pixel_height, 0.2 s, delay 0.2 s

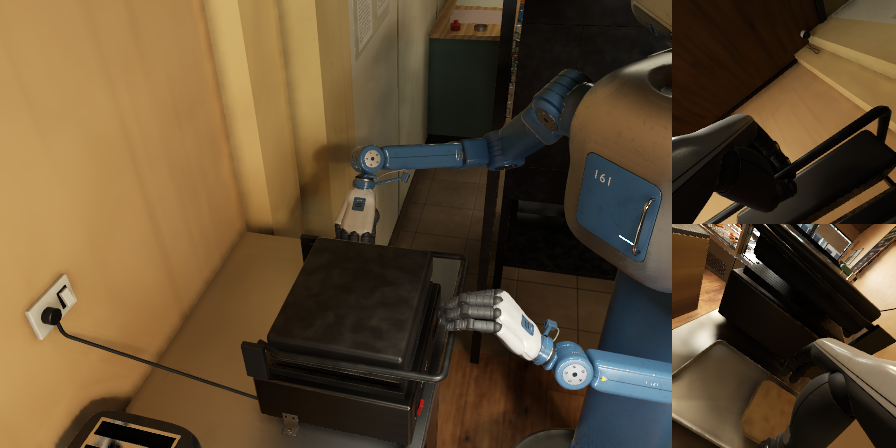R 11 1145 1398, -1 100 0, -30 0 -96, 108, tips 21 2 177, 34 132 178, 9 131 178, -14 57 94, -31 55 85. L 185 979 982, -94 18 29, 17 98 -5, 0, tips 22 -54 177, 30 -74 178, 6 -74 178, -18 -74 173, -39 -81 155. Camera 1229, -4 59 80, 100 7 0

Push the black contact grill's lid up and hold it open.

R365253083500500500501t500500500i500500501m500500500r500500499l501500500 L448311249500500500500t503473489i499515494m500507496r500504500l500501499
